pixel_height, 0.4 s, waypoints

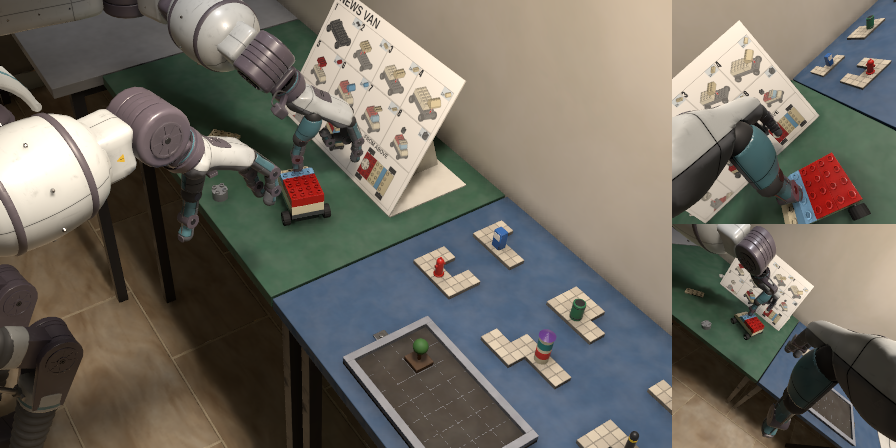R -155 856 966, 0 100 0, 75 0 66, 119, tips 21 -14 152, 30 130 154, 6 130 155. L 2 1011 1294, -1 100 0, -95 -1 -30, 65, tips 20 2 152, 21 -113 155, 9 -54 93. Camera 1103, 1 67 74, 100 -2 0

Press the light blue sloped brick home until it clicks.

R226210245500500500500t500500500i500500500 L330169064501500498487t502492502i500500500m500500500
